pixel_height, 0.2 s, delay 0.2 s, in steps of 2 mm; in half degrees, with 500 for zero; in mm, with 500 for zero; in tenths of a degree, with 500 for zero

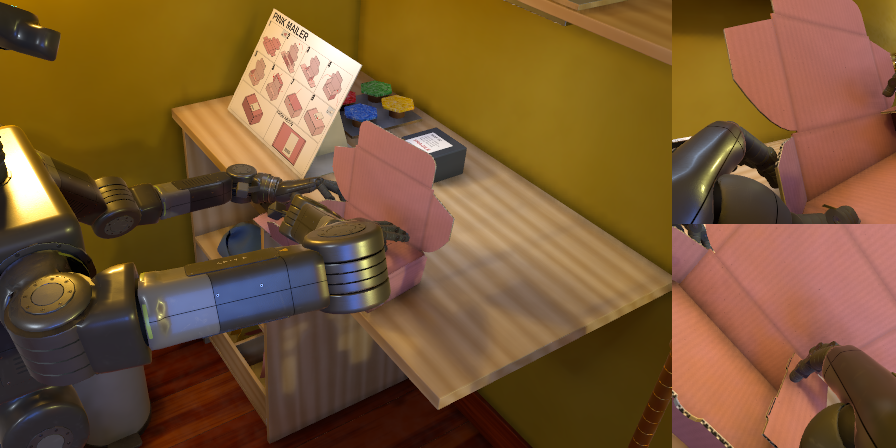R 85 826 1022, 27 96 5, 63 -22 74, 96, tips 9 -10 122, 14 103 122, 4 142 112, -16 136 106, -35 119 91. L 27 880 1248, 69 57 -44, -70 68 -23, 39, tips 56 -11 119, 21 -57 126, 5 -73 126, -12 -106 122, -28 -104 102. Base. Camera 1797, 2 58 81, 100 -4 0

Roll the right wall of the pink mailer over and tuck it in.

R368268483494483505500t501501501i504500501m500500500r500500500l500500500 L331223452504501500519t483519502i500501500m501499500r500500500l500500500 B500500500
